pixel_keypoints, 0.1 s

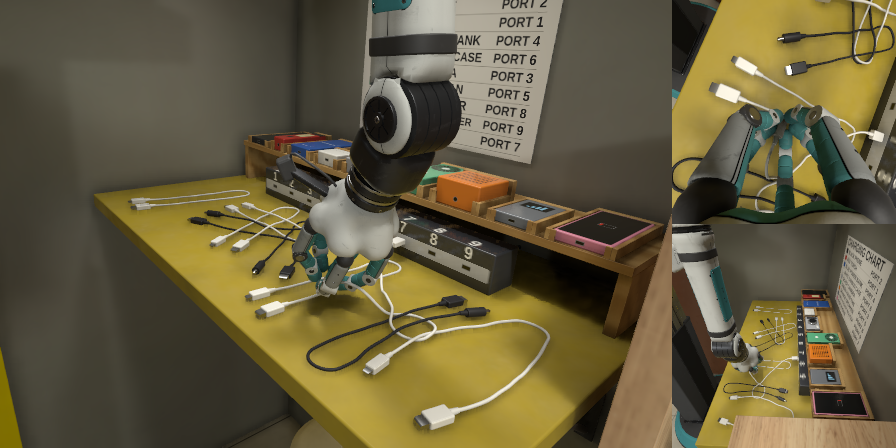R -10 63 597, -31 64 70, 94 10 32, 15, tips 0 -15 147, 14 -5 147, 9 11 147, -9 16 148, -15 -7 147. Base. Camera 300, 5 -94 -34

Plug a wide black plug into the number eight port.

R522485486476579480490580477t500500500i500500500m500500500r498484494l506512495 B500500500
